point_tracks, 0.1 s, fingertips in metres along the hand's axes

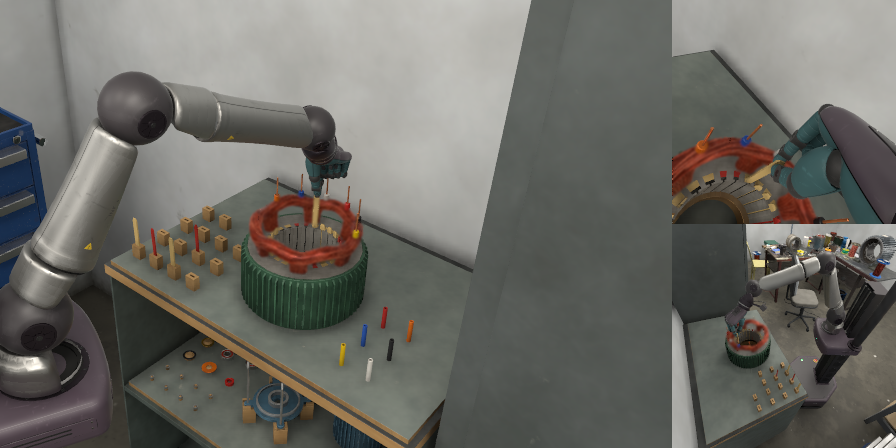R -35 -71 1464, -8 78 62, 31 -57 76, 0, tips 15 39 124, 17 52 126, 6 45 62, -10 42 56, -22 42 51. Base. Camera 951, 7 -84 -54
0: (321.9, 137.0, 1.390)
1: (316.2, 190.5, 1.456)
2: (319.4, 185.2, 1.472)
3 thumb: (0.015, 0.039, 0.124)
4 index: (0.017, 0.052, 0.126)
5 middle: (0.006, 0.045, 0.062)
6 ring: (-0.010, 0.042, 0.056)
7 little: (-0.022, 0.042, 0.051)
base: (0.000, 0.000, 0.000)

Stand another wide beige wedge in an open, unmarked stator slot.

0: (322.2, 139.8, 1.393)
1: (316.3, 193.1, 1.459)
2: (319.6, 187.8, 1.475)
3 thumb: (0.017, 0.049, 0.121)
4 index: (0.018, 0.042, 0.121)
6 ring: (-0.010, 0.042, 0.057)
7 little: (-0.021, 0.042, 0.051)
